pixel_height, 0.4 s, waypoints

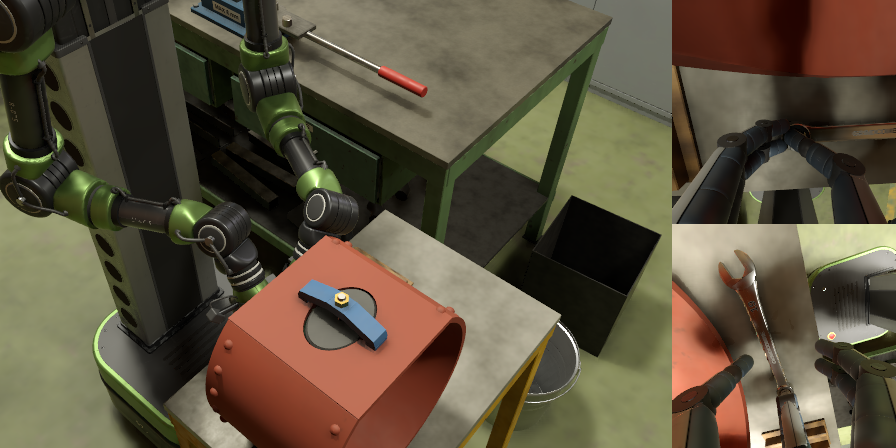R -128 1102 765, 3 100 6, -61 -3 79, 67, tips 0 -42 146, 12 41 147, -12 41 147. L -36 1149 831, 8 99 -9, -76 0 -65, 0, tips 0 9 143, 12 -3 146, -12 -3 144. Base. Camera 1169, 1 73 68, 100 -1 0

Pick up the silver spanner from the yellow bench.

R259330066500500500499t500500500i500500500m500500500 L314312027501509499500t500483491i500517491m500511495 B500500500
